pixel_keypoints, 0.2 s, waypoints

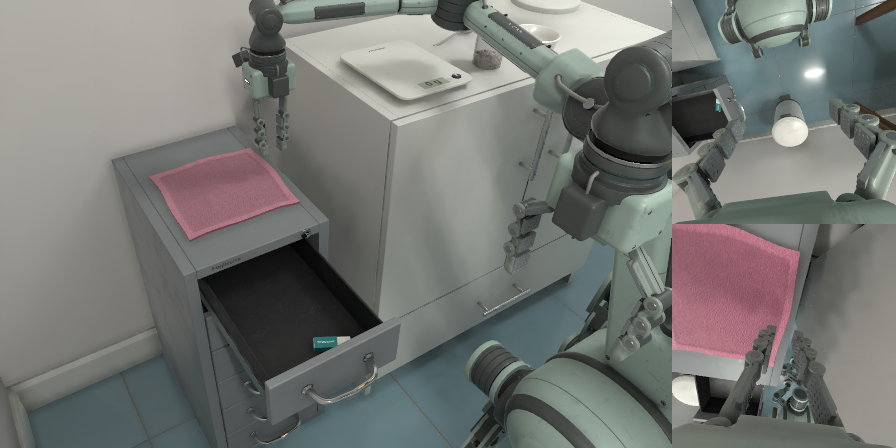R -122 -157 1113, -3 77 64, 85 -32 42, 26. L 221 82 561, -2 77 63, 54 54 -64, 116. Camera 1283, 2 -77 -63

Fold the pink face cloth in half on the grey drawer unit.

R436314524428402522448393522 L764479500
